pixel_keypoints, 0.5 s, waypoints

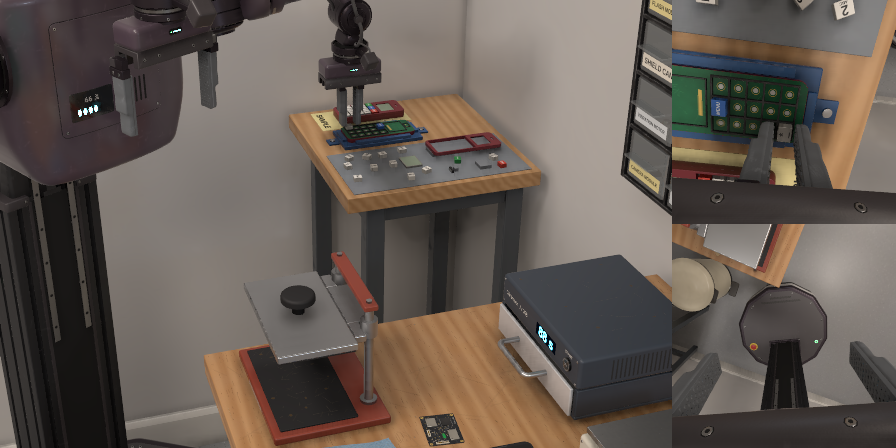R -202 -138 1365, 1 88 47, -71 34 -62, 110. L 27 -203 2154, 1 88 47, -94 16 -29, 17. Base. Camera 880, -1 -88 -47

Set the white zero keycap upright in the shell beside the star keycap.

R326188500375309500291353500 L528263479523358476532347484 B500500500
